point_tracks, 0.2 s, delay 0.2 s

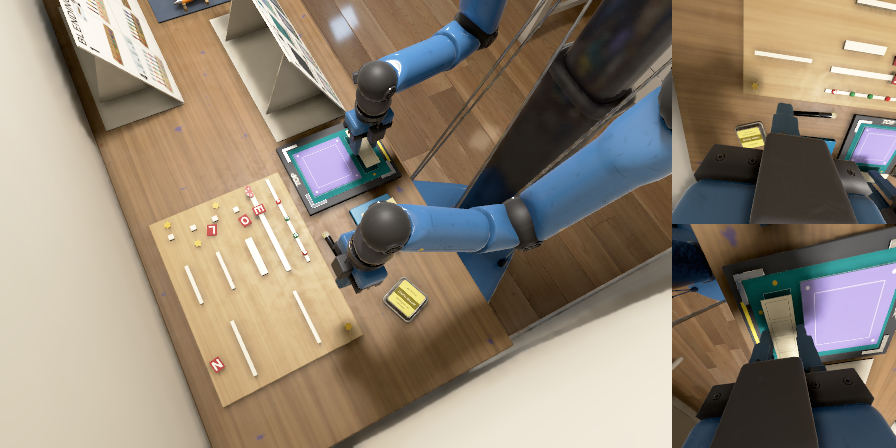R 63 -185 1139, -7 38 92, -89 39 -23, 35. L 17 105 922, -25 45 86, -41 -85 32, 0. Base. Camera 1022, 6 -39 -92
0: (369.0, 112.4, 1.029)
1: (372.6, 138.9, 1.146)
2: (351.7, 147.4, 1.133)
10: (363.3, 253.8, 0.819)
11: (341.6, 274.5, 0.925)
12: (346.1, 284.0, 0.919)
base: (0.000, 0.000, 0.000)

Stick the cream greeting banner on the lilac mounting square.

0: (368.0, 119.1, 1.049)
1: (370.4, 145.0, 1.165)
2: (352.1, 152.5, 1.154)
10: (363.2, 253.8, 0.819)
11: (341.5, 274.4, 0.925)
12: (346.0, 284.1, 0.919)
